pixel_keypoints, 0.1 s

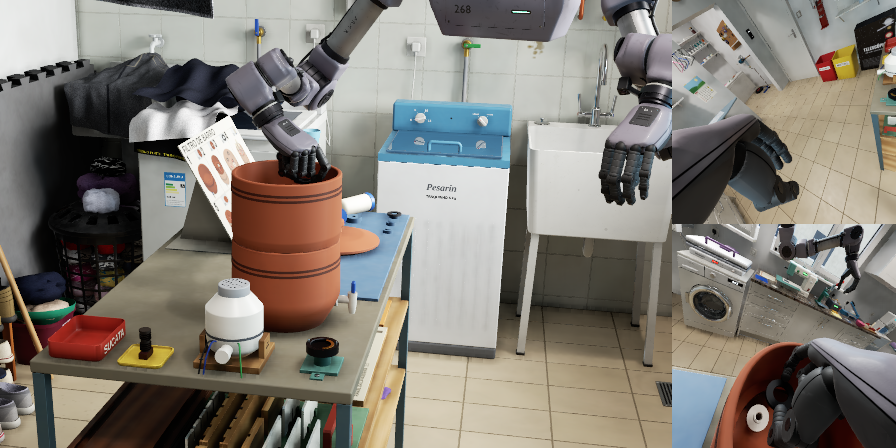R -66 -84 1898, 6 91 40, 85 17 -50, 18, tips 16 23 108, 23 69 110, 5 44 65, -12 41 58, -27 39 52. L 438 -48 1444, -1 96 29, 72 -19 67, 24, tips 15 -27 125, 22 -67 126, 5 -67 125, -13 -66 121, -32 -68 109. Base. Camera 754, 2 -96 -29

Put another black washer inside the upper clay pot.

R462384506462465504471469508t501505499i500496499m500499500r500500501l500500500 L790337500791448501774456499i500499500m500499500r500500500l500500500 B500500500
